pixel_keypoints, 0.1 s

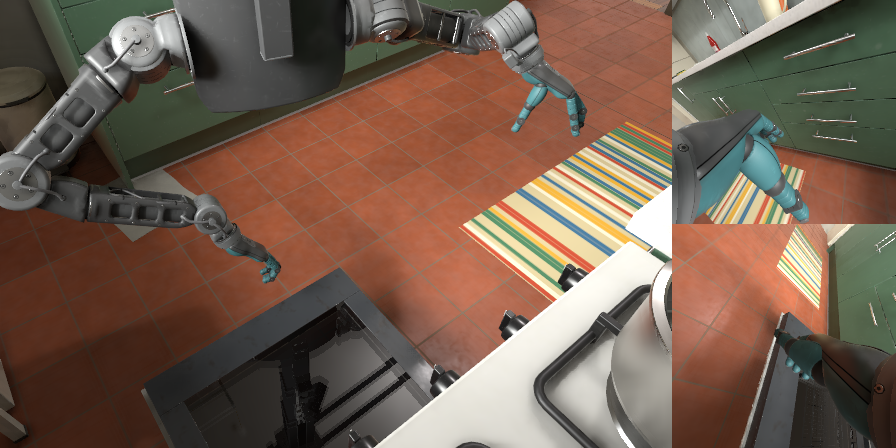R -214 138 1224, -12 89 45, 93 -6 37, 0, tips 64 96 80, 23 81 105, 5 84 111, -13 79 106. L 436 -199 1028, 3 82 58, -98 -9 18, 96, tips 15 12 123, 21 -106 124, 4 -106 125, -13 -107 122. Base. Camera 1347, 0 -68 -73

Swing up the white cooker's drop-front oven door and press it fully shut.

R407525549403594527410592530i500500501m500500500r500500500 L720271500 B500500500
